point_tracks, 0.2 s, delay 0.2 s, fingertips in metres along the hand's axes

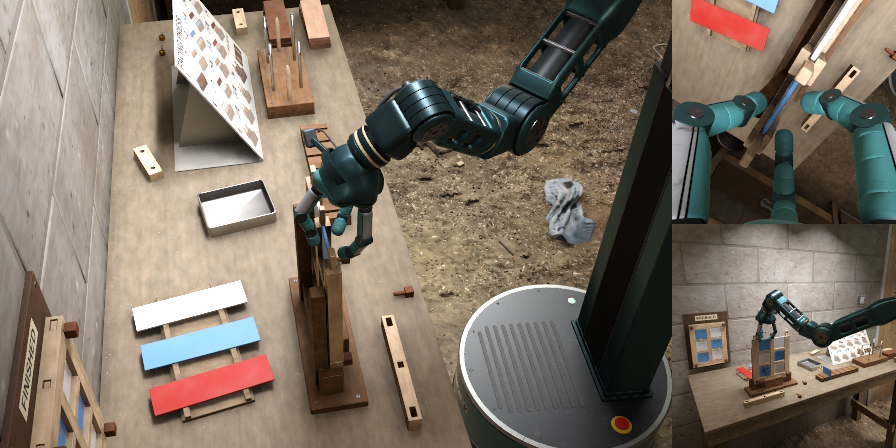R -5 20 1171, -21 73 65, 96 3 27, 35, tips 0 -26 153, 22 13 153, -23 13 153. Base. Camera 1926, -2 -72 -70
0: (349.9, 173.3, 1.092)
1: (313.2, 235.9, 1.163)
2: (349.9, 237.1, 1.178)
3 thumb: (0.000, -0.026, 0.153)
4 index: (0.022, 0.013, 0.153)
5 middle: (-0.023, 0.013, 0.153)
base: (0.000, 0.000, 0.000)

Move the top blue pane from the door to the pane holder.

0: (349.8, 183.8, 1.106)
1: (318.7, 245.2, 1.179)
2: (344.5, 246.0, 1.190)
3 thumb: (0.000, -0.018, 0.153)
4 index: (0.015, 0.008, 0.153)
5 middle: (-0.015, 0.009, 0.153)
